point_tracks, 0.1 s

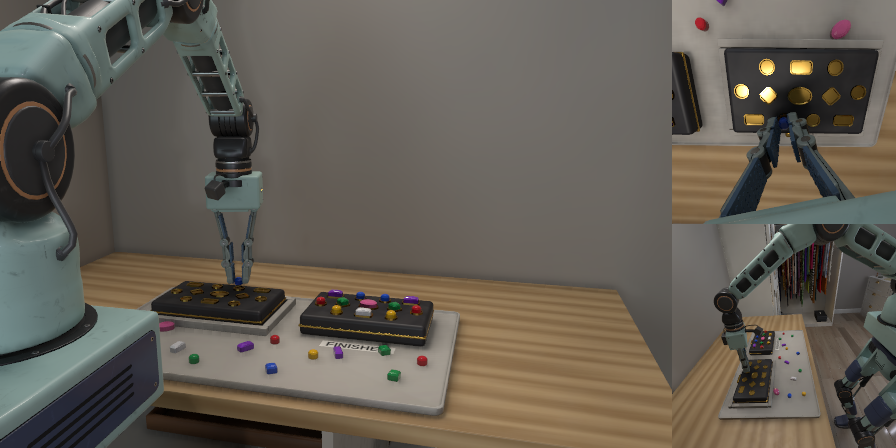R -181 87 1124, 1 97 22, -100 1 -1, 14. Base. Camera 417, 0 -97 -23
0: (234.6, 206.7, 1.097)
1: (246.6, 270.2, 1.124)
2: (228.1, 270.4, 1.124)
base: (0.000, 0.000, 0.000)

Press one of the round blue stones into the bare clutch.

0: (234.6, 211.6, 1.099)
1: (242.9, 274.9, 1.126)
2: (232.1, 275.0, 1.126)
